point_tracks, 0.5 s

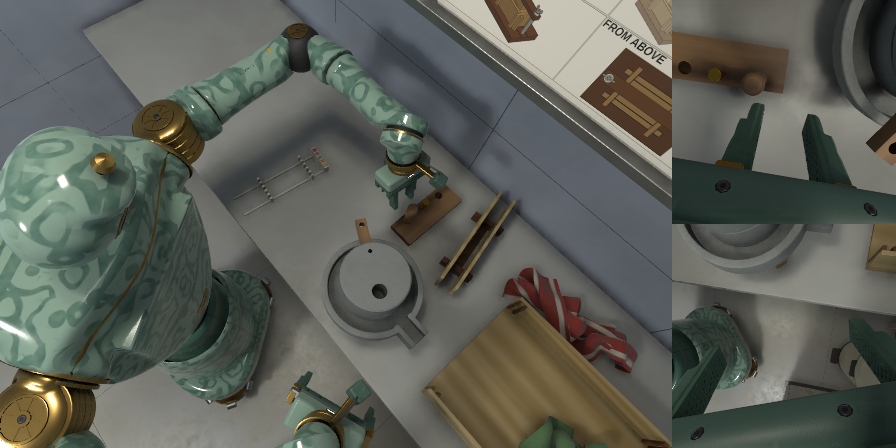R 2 296 684, 18 2 98, 88 44 -17, 110. L 149 -58 907, 12 52 85, -81 54 -22, 36. Base. Camera 982, 2 -40 -92
0: (321.6, 430.6, 0.566)
1: (303.5, 376.8, 0.695)
2: (370.4, 416.1, 0.673)
10: (402.1, 163.3, 0.806)
11: (391.1, 203.8, 0.901)
12: (410.1, 190.9, 0.913)
base: (0.000, 0.000, 0.000)

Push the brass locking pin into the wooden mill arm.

10: (419.4, 149.4, 0.860)
11: (417.2, 192.8, 0.946)
12: (429.7, 176.6, 0.964)
